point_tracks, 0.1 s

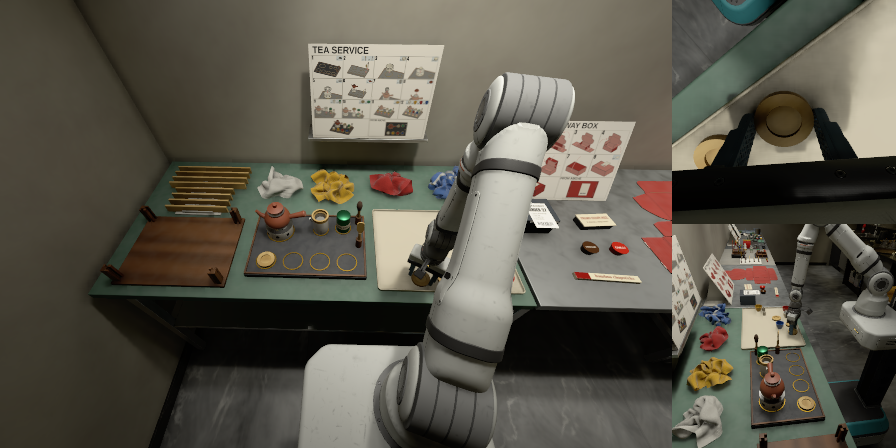R 273 168 875, 0 63 78, -85 -41 34, 56. Base. Camera 806, 0 -63 -78
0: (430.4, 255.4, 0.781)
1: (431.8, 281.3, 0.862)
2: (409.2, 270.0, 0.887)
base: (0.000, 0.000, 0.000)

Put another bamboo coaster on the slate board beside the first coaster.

0: (430.3, 254.5, 0.778)
1: (430.4, 280.0, 0.860)
2: (410.1, 269.9, 0.883)
